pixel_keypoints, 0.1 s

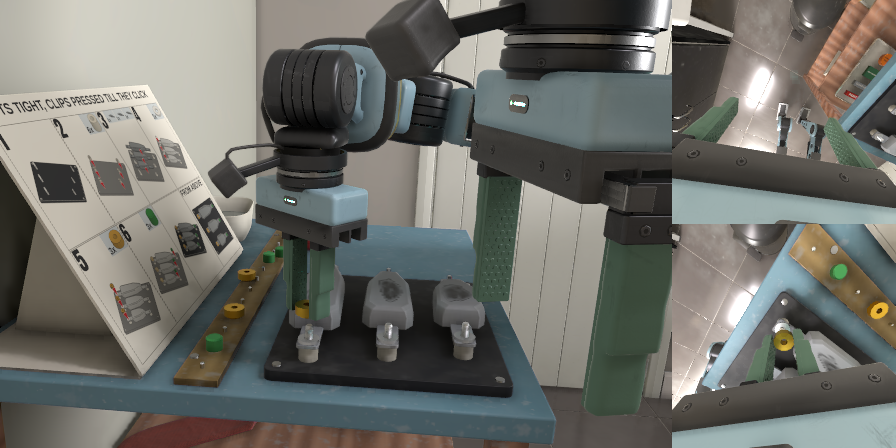R -28 77 600, -3 97 26, -70 -20 68, 24. L 102 49 299, -3 97 25, -16 -26 95, 110. Base. Camera 303, 3 -97 -25

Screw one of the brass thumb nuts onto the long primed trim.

R474441499480621513466612486 L733277501
